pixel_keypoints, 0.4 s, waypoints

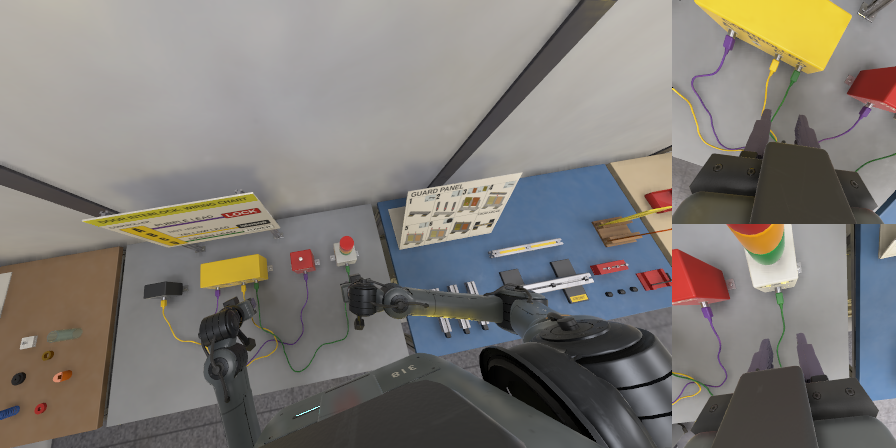R 60 207 763, -4 10 99, 98 -18 5, 36. L -297 271 740, -10 11 99, 90 -41 14, 36. Base. Camera 1761, 0 -31 -95

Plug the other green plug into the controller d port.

done
